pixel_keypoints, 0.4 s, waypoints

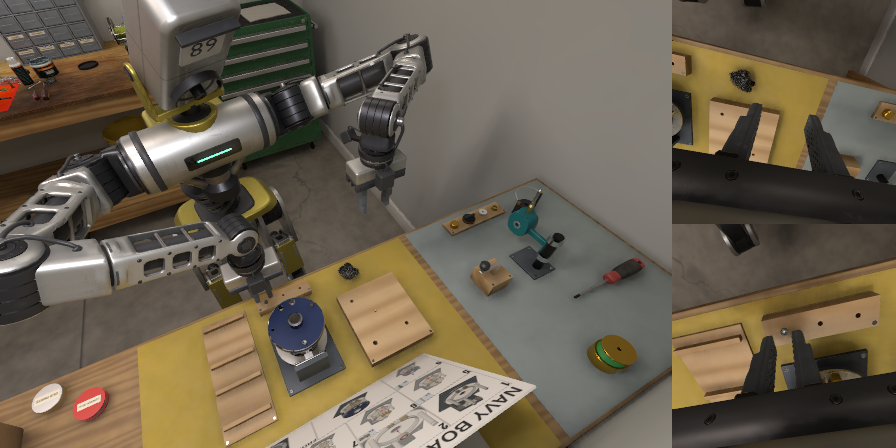R -165 158 725, 5 67 74, 90 -35 25, 18. L 84 -46 712, 5 66 75, 90 -36 25, 46. Base. Camera 692, -5 -66 -75

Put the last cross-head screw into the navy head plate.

R416568528 L539402500 B500500500
